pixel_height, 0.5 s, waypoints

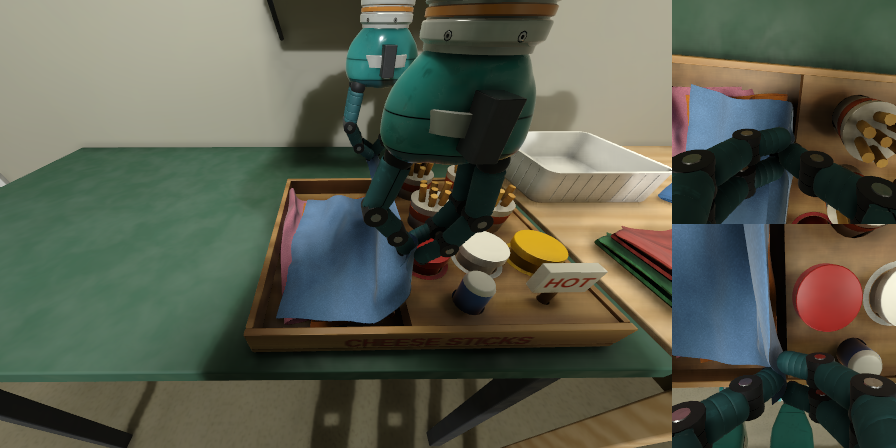R 75 157 159, 0 100 0, 100 0 4, 0, tips 0 -9 143, 12 4 145, -12 5 144. L 58 149 363, 0 100 1, 100 0 5, 0, tips 0 5 142, 12 -4 144, -12 -7 145. Base. Head 0 40. Camera 273, 0 64 76, 100 0 0

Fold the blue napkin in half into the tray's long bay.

R383255097500500500500t500511495i500491496m500491496 L360160103500500501500t500490495i500505497m500510496 B500500500 E500500
